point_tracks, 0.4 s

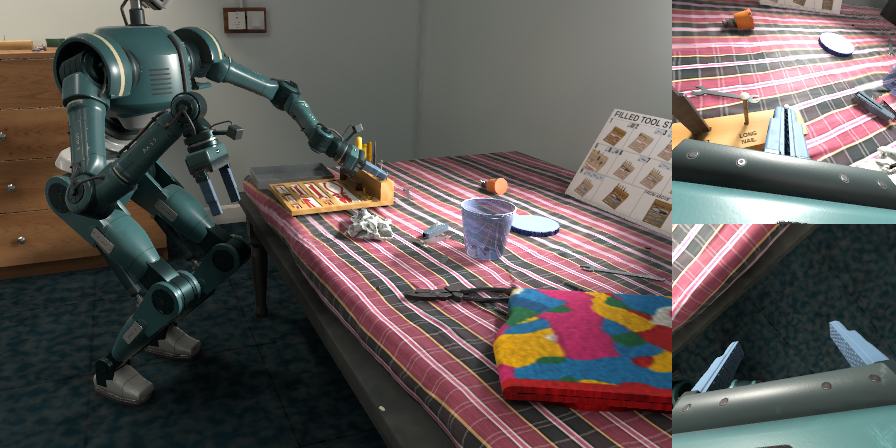R -233 -45 1280, 32 92 21, -15 26 -95, 110. L 137 -144 1796, 87 48 11, -7 35 -94, 3. Base. Camera 575, 0 -94 -34
0: (203.8, 147.5, 1.255)
1: (234.0, 194.8, 1.342)
2: (214.2, 209.1, 1.218)
10: (346.2, 154.3, 1.782)
11: (381.5, 175.2, 1.785)
12: (381.5, 173.1, 1.806)
base: (0.000, 0.000, 0.000)

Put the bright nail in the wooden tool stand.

10: (346.3, 154.3, 1.782)
11: (381.5, 175.7, 1.780)
12: (381.5, 172.6, 1.812)
